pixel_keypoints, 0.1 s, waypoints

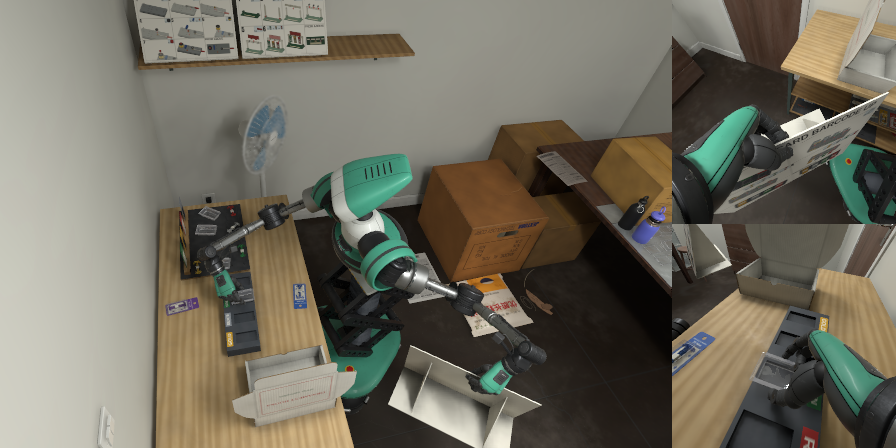R -370 283 1767, 42 54 73, 24 71 -66, 35, tips 15 11 125, 15 79 126, 6 43 71, -10 41 62, -22 39 57. L 431 484 1428, -35 22 91, 54 -75 39, 0, tips 15 -40 124, 20 -52 126, 4 -52 125, -13 -50 121, -28 -48 109. Base. Camera 1553, 7 -70 -71

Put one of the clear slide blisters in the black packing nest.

R388586501405599499406613503t500502500i500498500m500500501r500500501l500500500 L658730500634720500632729500t503472486i499520490m500504498r500502499l500500500 B500500500
